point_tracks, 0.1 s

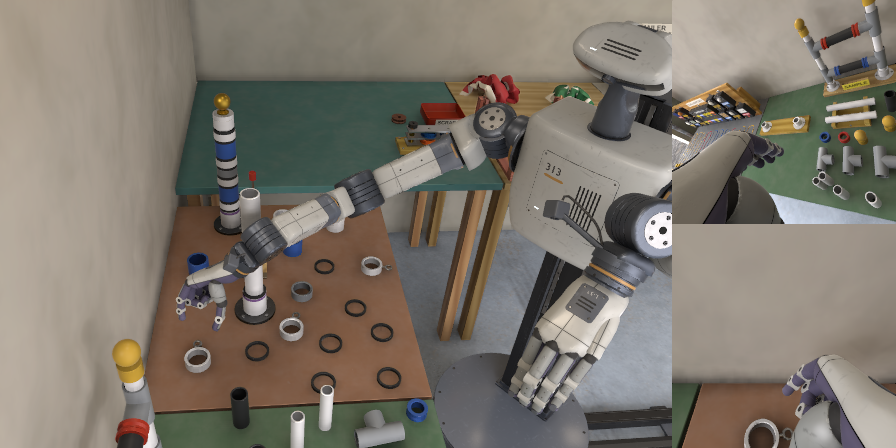R -280 196 1197, -19 95 23, -95 -24 22, 41, tips 15 9 124, 15 85 126, 6 44 74, -10 40 66, -21 39 59. L 273 188 766, -5 79 61, 73 -38 56, 96, tips 15 12 123, 21 -106 124, 4 -106 125, -13 -107 122, -28 -104 102. Camera 1015, 5 -79 -61
0: (206.4, 263.6, 1.169)
1: (211.6, 322.6, 1.191)
2: (185.1, 314.5, 1.204)
3: (0.015, 0.009, 0.124)
4: (0.015, 0.085, 0.126)
5: (0.006, 0.044, 0.074)
6: (-0.010, 0.040, 0.066)
7: (-0.021, 0.039, 0.059)
10: (570.1, 301.3, 0.693)
11: (565.9, 344.4, 0.798)
12: (518.6, 390.6, 0.733)
13: (0.015, 0.012, 0.123)
14: (0.021, -0.106, 0.124)
15: (0.004, -0.106, 0.125)
16: (-0.013, -0.107, 0.122)
17: (-0.028, -0.104, 0.102)

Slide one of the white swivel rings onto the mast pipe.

0: (206.8, 281.1, 1.204)
1: (210.8, 339.0, 1.221)
2: (184.9, 331.0, 1.234)
3: (0.015, 0.008, 0.124)
10: (570.0, 301.1, 0.693)
11: (565.8, 344.3, 0.798)
12: (518.4, 390.4, 0.733)
